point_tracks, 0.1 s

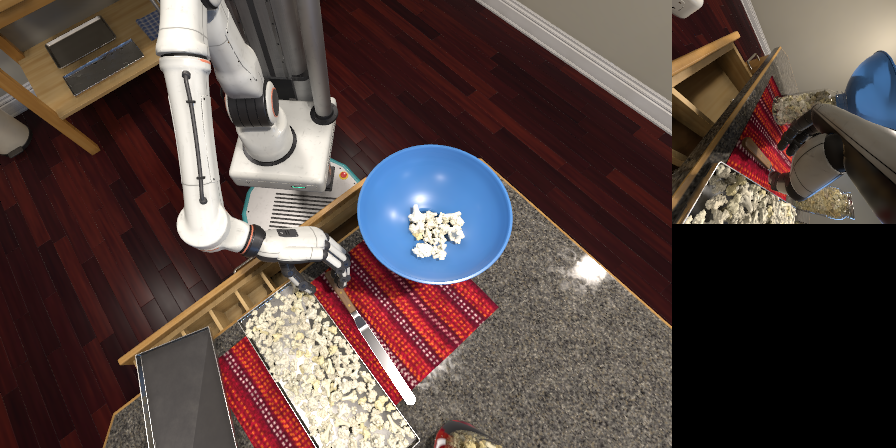R -31 130 777, 36 77 52, 88 -47 9, 42, tips 21 34 177, 30 98 178, 6 98 178, -18 99 173, -39 102 155. Camera 868, -7 -35 -93
0: (299.9, 240.7, 0.714)
1: (309.6, 285.9, 0.775)
2: (333.5, 272.7, 0.780)
3: (0.021, 0.034, 0.177)
4: (0.030, 0.098, 0.178)
5: (0.006, 0.098, 0.178)
6: (-0.018, 0.099, 0.173)
7: (-0.039, 0.102, 0.155)

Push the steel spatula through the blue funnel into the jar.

0: (300.7, 243.5, 0.721)
1: (311.9, 288.0, 0.781)
2: (334.6, 273.5, 0.789)
3: (0.021, 0.034, 0.176)
